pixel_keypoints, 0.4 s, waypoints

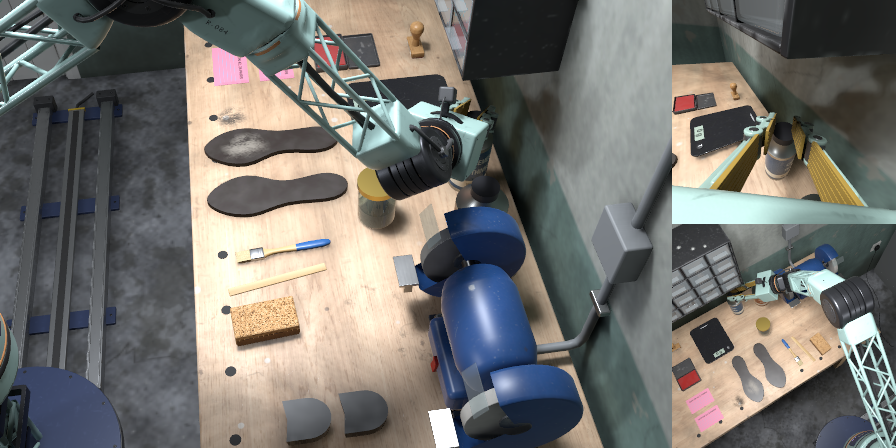R 247 -197 1417, 41 -33 85, 89 35 -29, 34. Camera 1189, -1 -61 -79

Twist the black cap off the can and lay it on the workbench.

R611348501617315502657341494
